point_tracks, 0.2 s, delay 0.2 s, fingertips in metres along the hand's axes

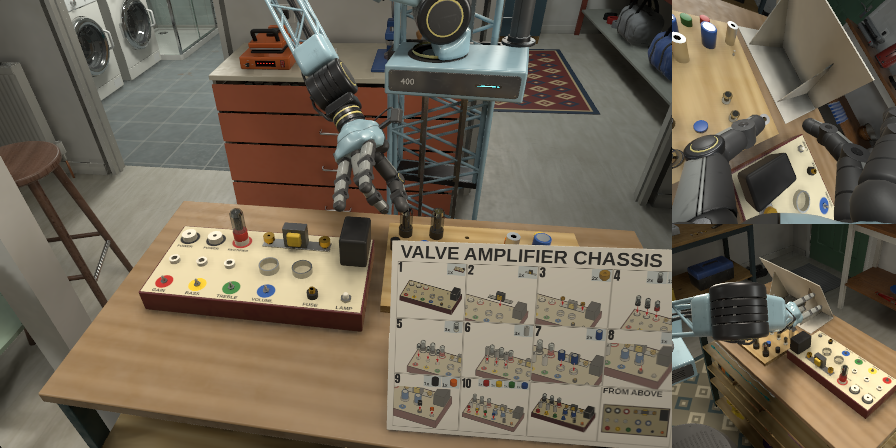R 104 -41 884, 41 88 -25, -58 3 -82, 51, tips 0 -38 176, 30 124 157, 0 36 178, -30 124 157. Base. Camera 708, -5 -79 -61
0: (362.9, 148.6, 0.915)
1: (398.2, 201.5, 0.913)
2: (380.2, 201.3, 0.855)
3 thumb: (0.000, -0.038, 0.176)
4 index: (0.030, 0.124, 0.157)
5 middle: (0.000, 0.036, 0.178)
6 ring: (-0.030, 0.124, 0.157)
base: (0.000, 0.000, 0.000)

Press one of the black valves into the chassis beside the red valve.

0: (389.1, 144.0, 0.908)
1: (419.3, 197.0, 0.941)
2: (415.1, 200.3, 0.873)
4 index: (0.030, 0.125, 0.157)
